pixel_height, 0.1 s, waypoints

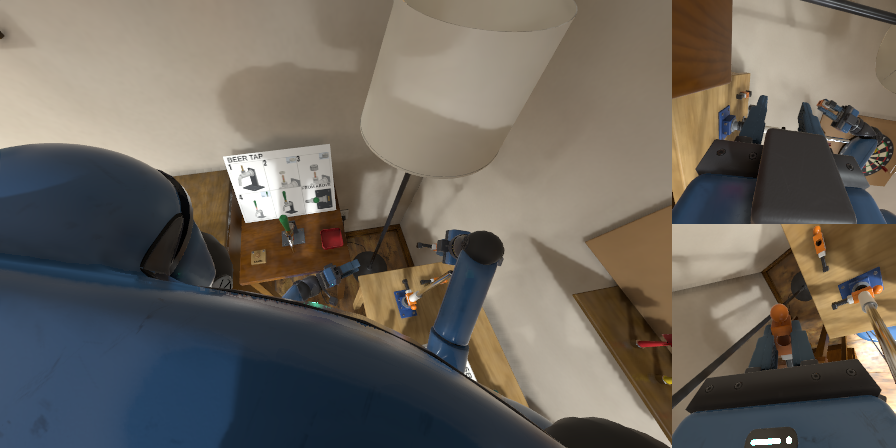R 338 658 278, 9 92 38, -16 39 -91, 23. L 74 830 277, 91 0 42, 0 -100 0, 46. Base. Camera 996, 0 87 49, 100 0 0

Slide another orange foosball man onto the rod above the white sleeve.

R419245322492512498477 L354265165500500499500 B501500500
